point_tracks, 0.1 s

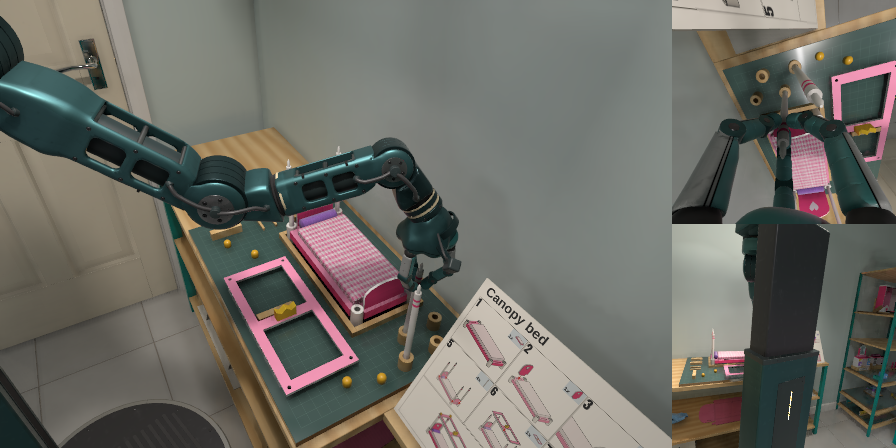R 147 101 837, -2 78 62, -97 -18 19, 8, tips 0 -12 152, 10 6 152, -12 7 152. Base. Camera 790, 2 -78 -62
0: (426.6, 227.4, 0.762)
1: (425.0, 281.2, 0.834)
2: (409.2, 278.0, 0.840)
3: (0.000, -0.012, 0.152)
4: (0.010, 0.006, 0.152)
5: (-0.012, 0.007, 0.152)
base: (0.000, 0.000, 0.000)

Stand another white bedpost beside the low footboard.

0: (426.7, 227.5, 0.762)
1: (422.7, 280.8, 0.835)
2: (411.6, 278.5, 0.839)
3: (0.000, -0.002, 0.147)
4: (-0.002, -0.001, 0.145)
5: (0.001, -0.001, 0.144)
